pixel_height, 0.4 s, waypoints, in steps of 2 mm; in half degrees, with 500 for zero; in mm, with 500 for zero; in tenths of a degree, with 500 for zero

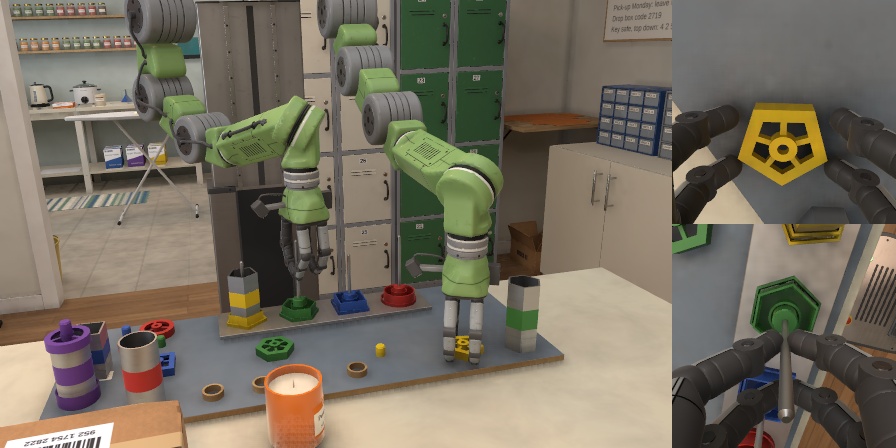R -65 371 937, 0 100 0, -49 0 87, 1, tips 19 -7 147, 18 10 147, -18 8 146, -18 -4 146. L 185 448 798, 0 100 0, 26 0 97, 56, tips 18 36 147, 18 -36 147, -18 -36 146, -18 36 147. Base. Camera 1335, -1 30 96, 100 3 0

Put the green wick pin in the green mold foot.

R305269480500499500499t500506498i500492497m500494498r500507498 L463341444499500500501t500500500i500500500m500501500r500500500 B500500500
